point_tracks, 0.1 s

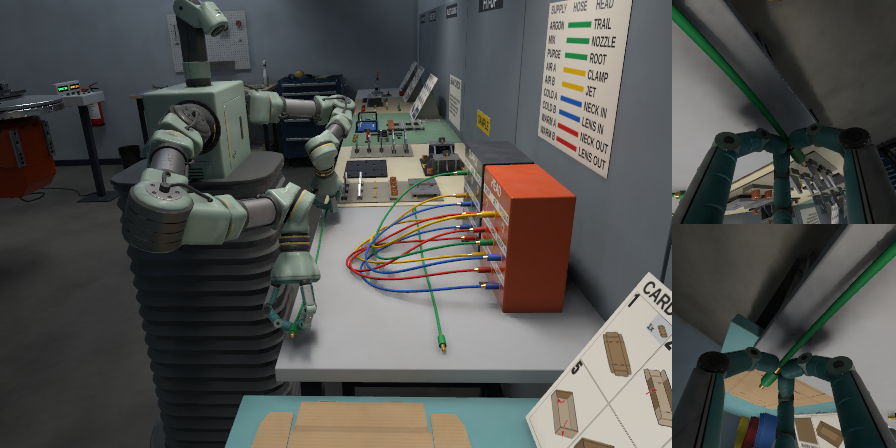R -73 202 964, 4 100 -9, 100 -4 -1, 3, tips 0 -15 132, 2 4 131, -8 7 131. L -18 -50 1628, 10 69 72, -99 -3 17, 4, tips 0 15 132, 3 -3 131, -8 -7 131. Camera 553, -5 -94 -35
0: (294.3, 265.9, 0.974)
1: (290.4, 329.6, 0.964)
2: (302.7, 329.1, 0.964)
3: (0.000, -0.015, 0.132)
4: (0.002, 0.004, 0.131)
5: (-0.008, 0.007, 0.131)
10: (324.9, 179.2, 1.543)
11: (325.6, 207.3, 1.630)
12: (333.0, 207.5, 1.626)
13: (0.000, 0.015, 0.132)
14: (0.003, -0.003, 0.131)
15: (-0.008, -0.007, 0.131)

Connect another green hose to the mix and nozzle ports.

0: (294.4, 265.7, 0.975)
1: (291.2, 329.4, 0.964)
2: (301.7, 329.0, 0.963)
3: (0.000, -0.002, 0.124)
4: (-0.012, -0.007, 0.118)
5: (0.004, -0.002, 0.120)
10: (324.9, 179.1, 1.542)
11: (326.2, 207.2, 1.630)
12: (332.3, 207.3, 1.627)
13: (0.000, 0.002, 0.123)
14: (-0.011, 0.007, 0.118)
15: (0.005, 0.003, 0.119)
